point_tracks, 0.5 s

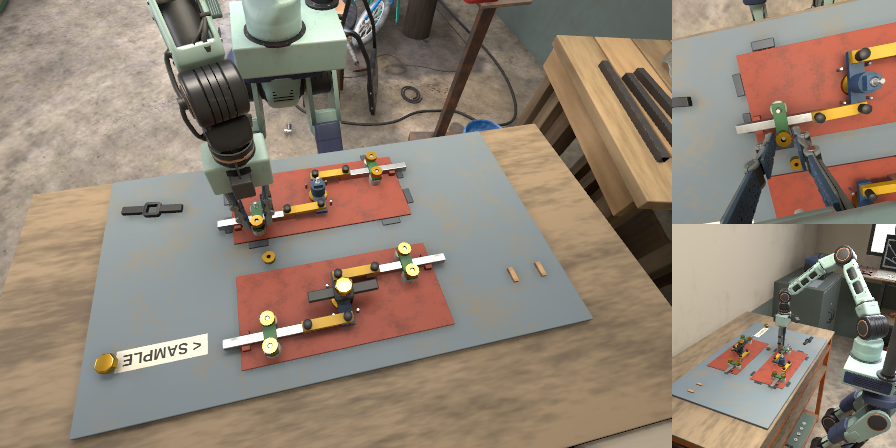R -156 -14 647, -3 52 85, 96 -23 17, 30. Base. Camera 615, 2 -52 -85
0: (241.8, 176.3, 0.544)
1: (241.9, 218.5, 0.642)
2: (267.7, 212.7, 0.651)
base: (0.000, 0.000, 0.000)

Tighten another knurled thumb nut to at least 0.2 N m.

0: (241.8, 176.5, 0.544)
1: (248.0, 212.4, 0.650)
2: (262.3, 219.2, 0.643)
